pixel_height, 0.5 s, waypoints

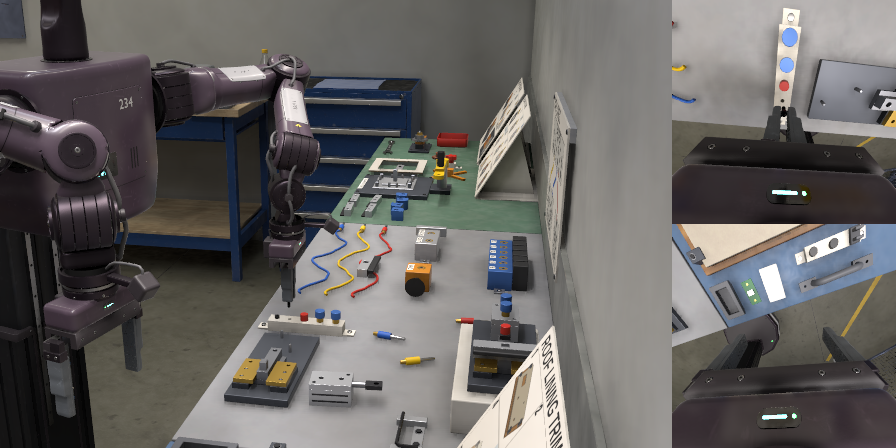R -289 483 866, 0 100 0, -43 0 -90, 110. L -96 616 1452, 0 100 0, -18 0 -98, 9. Base. Camera 694, 0 31 95, 100 1 0

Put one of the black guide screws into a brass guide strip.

R100381211 L276292107501427500491 B500500500
